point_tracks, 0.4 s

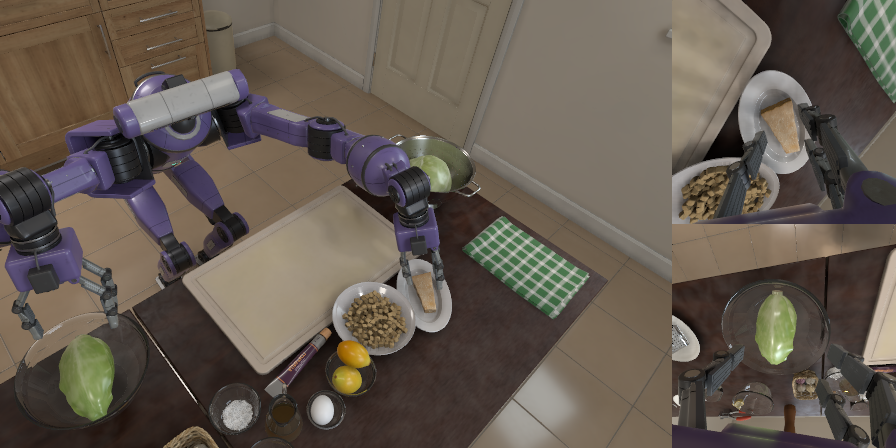R -451 168 806, 5 84 54, 92 -24 30, 108. L 204 119 1092, 22 79 58, 98 -16 -15, 52. Camera 1714, 6 -67 -74
0: (49.2, 265.2, 0.741)
1: (34.1, 331.5, 0.787)
2: (114.4, 309.2, 0.825)
10: (415.6, 234.0, 1.023)
11: (437.3, 271.2, 1.087)
12: (406.3, 275.6, 1.098)

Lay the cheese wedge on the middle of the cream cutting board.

0: (49.1, 265.2, 0.741)
1: (34.0, 331.5, 0.787)
2: (114.3, 309.1, 0.825)
10: (417.3, 244.0, 1.039)
11: (435.5, 280.5, 1.104)
12: (411.3, 283.9, 1.112)
